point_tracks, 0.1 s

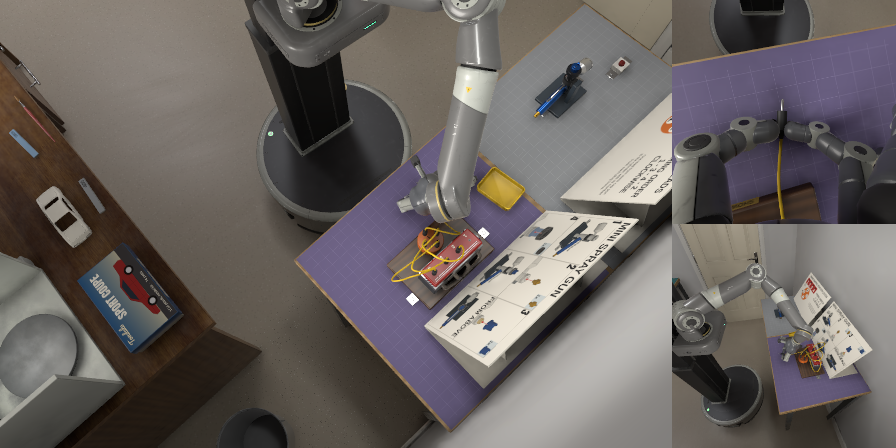R 224 -83 1463, -3 -11 99, 88 -47 -2, 4, tips 0 -17 158, 30 121 160, 0 10 160, -30 123 159. Base. Camera 1388, -9 -31 -95
0: (432.2, 193.6, 1.344)
1: (418.5, 192.8, 1.463)
2: (427.0, 188.3, 1.463)
3: (0.000, -0.017, 0.158)
4: (0.030, 0.121, 0.160)
5: (0.000, 0.010, 0.160)
6: (-0.030, 0.123, 0.159)
base: (0.000, 0.000, 0.000)

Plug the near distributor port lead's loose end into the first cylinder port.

0: (432.4, 193.2, 1.341)
1: (419.4, 192.0, 1.460)
2: (426.3, 188.3, 1.460)
3: (0.000, -0.013, 0.156)
4: (0.030, 0.115, 0.165)
5: (0.000, 0.004, 0.157)
6: (-0.030, 0.117, 0.163)
